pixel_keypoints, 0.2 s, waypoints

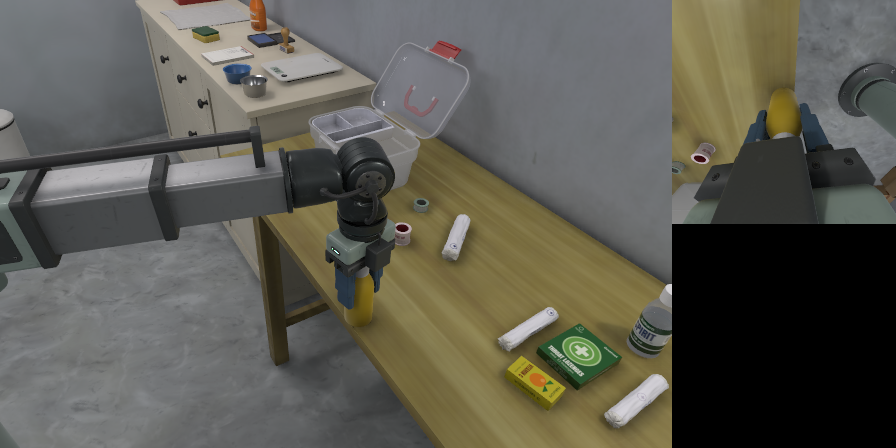R 36 103 760, 0 79 61, -76 40 -52, 44. Camera 608, 0 -79 -61

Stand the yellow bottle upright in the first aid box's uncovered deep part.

R524497489535576489507603492
